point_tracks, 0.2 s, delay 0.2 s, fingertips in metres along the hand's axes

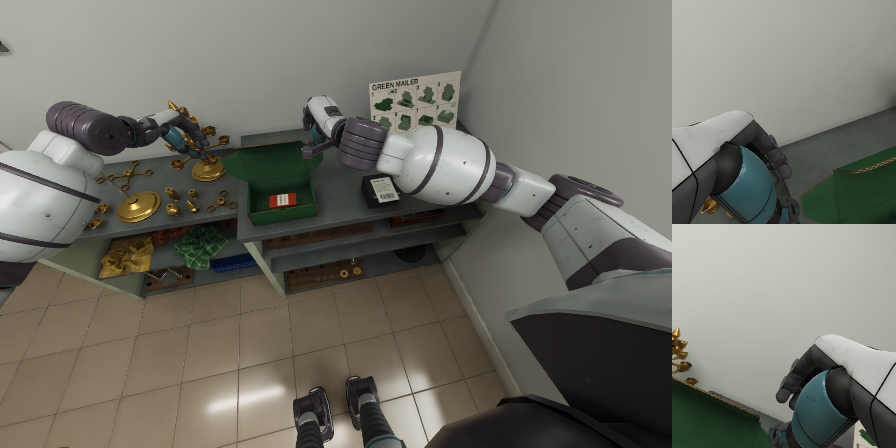R -69 -251 625, -35 5 93, -17 -99 -1, 26, tips 21 35 153, 30 81 155, 6 82 154. L -402 -225 668, 31 31 90, 17 91 -37, 26, tips 22 -35 153, 30 -81 155, 6 -81 155. Base. Camera 694, 0 -56 -83
0: (323.5, 110.5, 0.513)
1: (311.8, 141.1, 0.625)
2: (309.0, 124.7, 0.624)
3 thumb: (0.021, 0.035, 0.153)
4 index: (0.030, 0.081, 0.155)
5 middle: (0.006, 0.082, 0.154)
10: (159.1, 118.2, 0.560)
11: (199.7, 153.6, 0.659)
12: (200.5, 141.5, 0.677)
13 thumb: (0.022, -0.035, 0.153)
14 index: (0.030, -0.081, 0.155)
15 middle: (0.006, -0.081, 0.155)
base: (0.000, 0.000, 0.000)

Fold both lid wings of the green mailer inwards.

0: (336.9, 91.4, 0.554)
1: (322.0, 131.2, 0.653)
2: (319.4, 118.0, 0.664)
3 thumb: (0.022, 0.035, 0.154)
10: (166.6, 116.3, 0.565)
11: (206.6, 150.8, 0.665)
12: (206.7, 138.8, 0.682)
13 thumb: (0.022, -0.034, 0.153)
15 middle: (0.006, -0.082, 0.155)
